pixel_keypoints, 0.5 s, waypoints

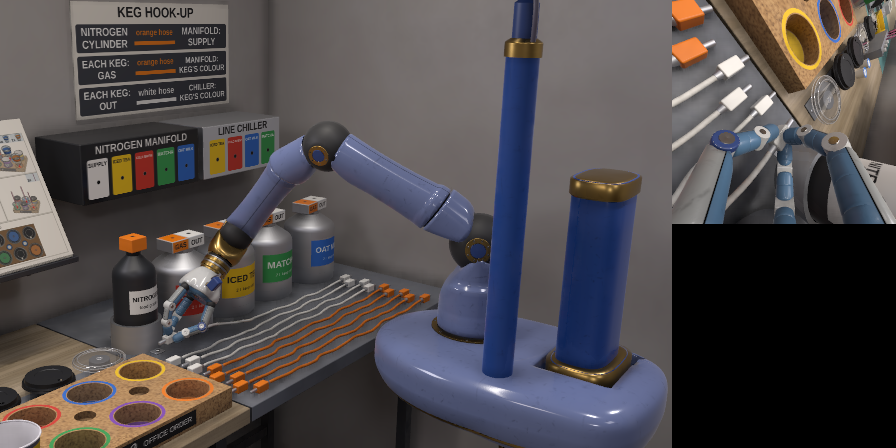R -336 221 1658, -49 80 -34, -87 -45 20, 9, tips 0 -15 145, 7 4 142, -13 8 145. Base. Camera 702, 2 -97 -26

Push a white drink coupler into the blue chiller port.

R381536501353610504345604503t500511495i497498498m510487492
